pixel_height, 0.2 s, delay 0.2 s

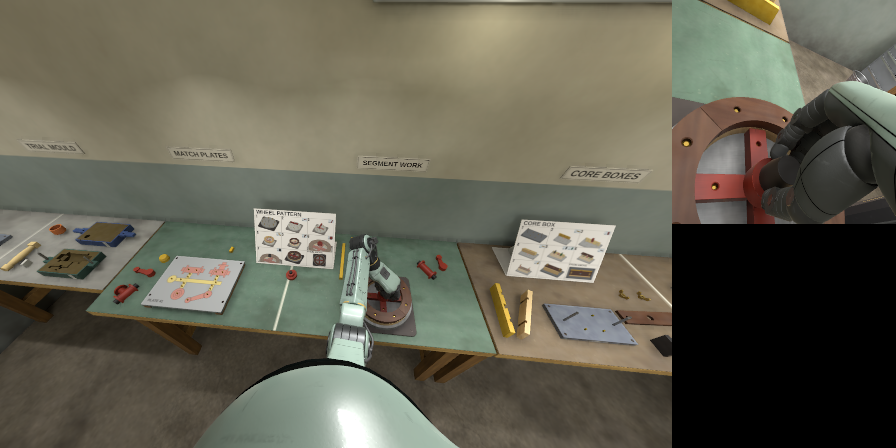R 202 854 459, 0 100 0, 81 0 -58, 29, tips 18 31 149, 30 79 150, 8 79 150, -14 51 67. Base. Head -9 45. Camera 955, 0 71 71, 100 0 0

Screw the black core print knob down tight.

R384290101500435500505t500498500i500504500m500504500r500500500 B500500500
